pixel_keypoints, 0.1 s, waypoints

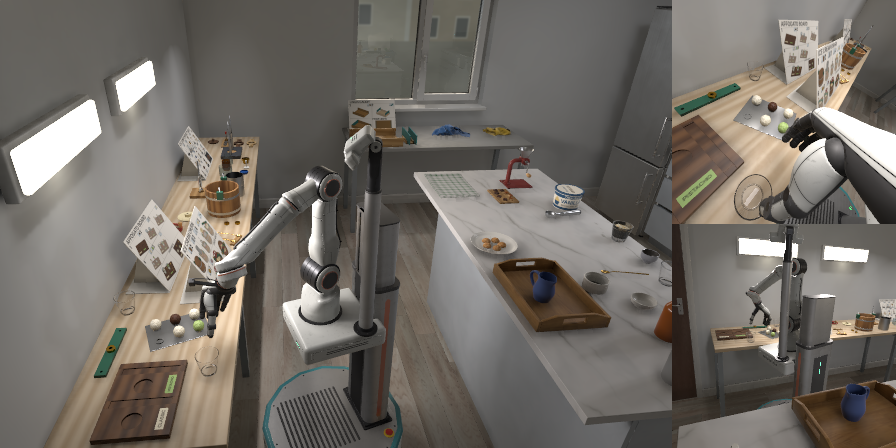R -449 345 1613, -19 95 23, -39 -29 87, 110, tips 21 1 176, 30 132 178, 6 132 178, -18 133 173, -39 135 152. Base. Camera 1242, 1 -88 -47

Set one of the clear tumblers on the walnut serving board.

R381619480381683488370647487t500500500i500500500m500500500r500500500l500499500 B499500500
